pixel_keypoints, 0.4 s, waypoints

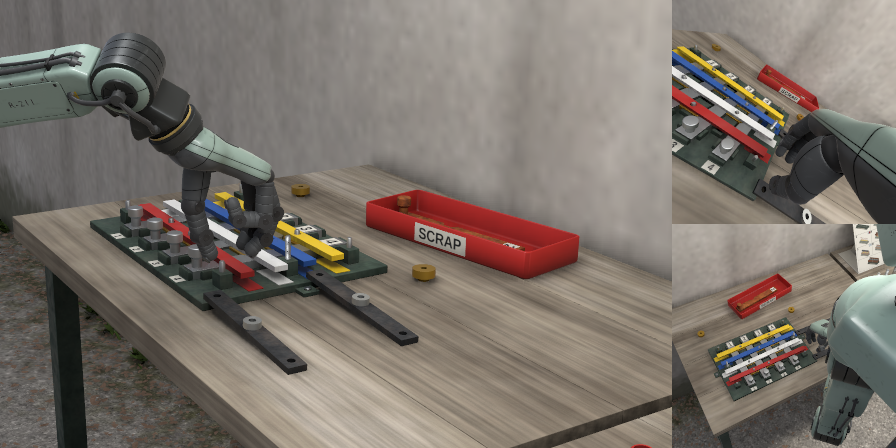R -132 24 1357, 0 94 34, 86 -17 48, 32, tips 19 31 149, 31 82 150, 8 82 150, -13 48 79. Base. Camera 501, 1 -95 -30

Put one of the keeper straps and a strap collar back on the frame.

R412440441394591443429581443t500500500i500500500m500500500r500500500 B500500500
